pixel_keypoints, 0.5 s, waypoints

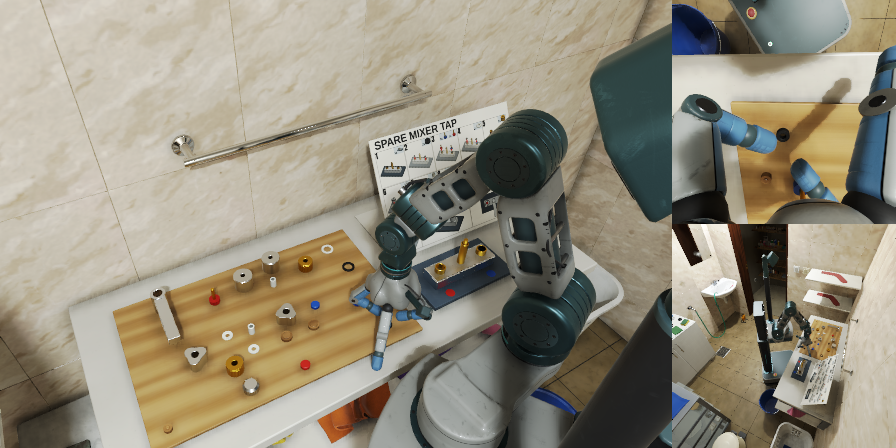R 112 206 1102, -2 74 67, -96 -19 19, 27, tips 0 -23 127, 124 0 138, 0 23 127, -124 0 139. Base. Camera 916, 2 -74 -67

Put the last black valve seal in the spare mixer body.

R554601521560658519539651519t500500501i500500500m500500500r499500500 B500500500
